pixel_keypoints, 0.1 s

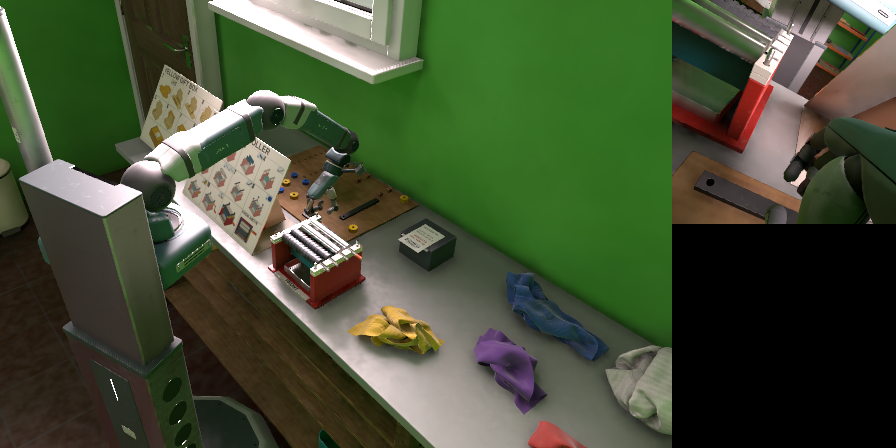R -40 -20 1680, 10 89 45, -87 30 -40, 16, tips 17 25 106, 17 67 107, 7 44 73. Base. Camera 1890, 2 -80 -59

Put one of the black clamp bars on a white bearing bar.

R481440507487491508480495509t500500501i500502501m500500501 B500500500
